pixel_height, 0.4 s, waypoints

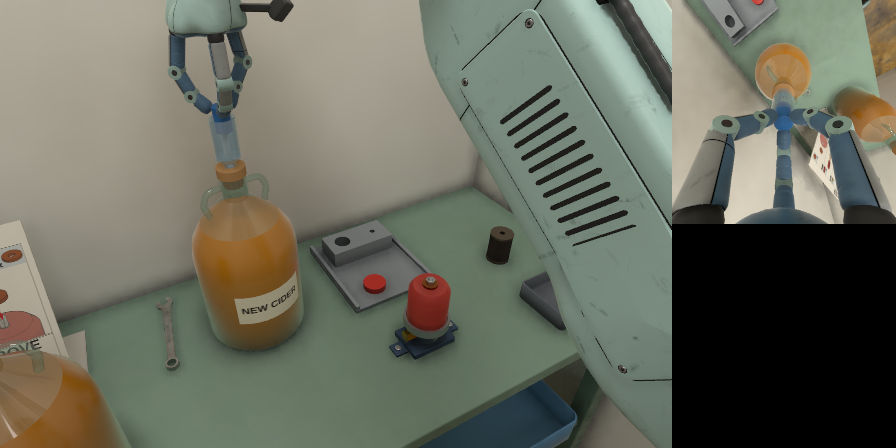R -159 225 590, -3 100 -1, -57 -2 -82, 18, tips 0 -17 146, 14 8 146, -15 9 146. Base. Camera 622, -2 58 81, 100 3 0

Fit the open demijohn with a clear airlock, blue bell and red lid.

R219103395500500500485t500502499i497498499m504498498 B500500500
